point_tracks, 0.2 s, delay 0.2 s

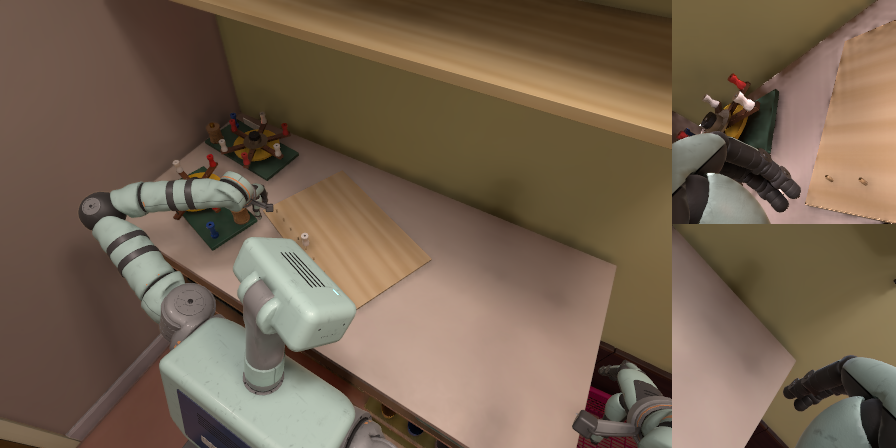R 376 253 534, 2 61 79, 53 -67 51, 81, tips 13 -10 103, 18 89 104, 3 90 105. L -208 -41 1051, 3 61 79, -8 79 -61, 32, tips 12 -17 105, 20 -62 106, 6 -61 106. Base. Camera 919, -3 -61 -79
0: (656.8, 377.5, 0.439)
1: (595.1, 436.5, 0.508)
2: (607.7, 371.1, 0.559)
3: (0.013, -0.010, 0.103)
4: (0.018, 0.089, 0.104)
5: (0.003, 0.090, 0.105)
10: (251.4, 177.7, 0.957)
11: (258.2, 215.6, 1.036)
12: (261.9, 201.2, 1.067)
13: (0.012, -0.017, 0.105)
14: (0.020, -0.062, 0.106)
15: (0.006, -0.061, 0.106)
base: (0.000, 0.000, 0.000)

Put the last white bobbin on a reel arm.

0: (657.2, 378.2, 0.439)
1: (595.4, 437.1, 0.508)
2: (608.0, 371.6, 0.559)
10: (288.2, 188.7, 0.940)
11: (293.2, 226.4, 1.018)
12: (293.8, 211.4, 1.051)
13: (0.012, -0.016, 0.105)
14: (0.020, -0.061, 0.106)
15: (0.006, -0.062, 0.106)
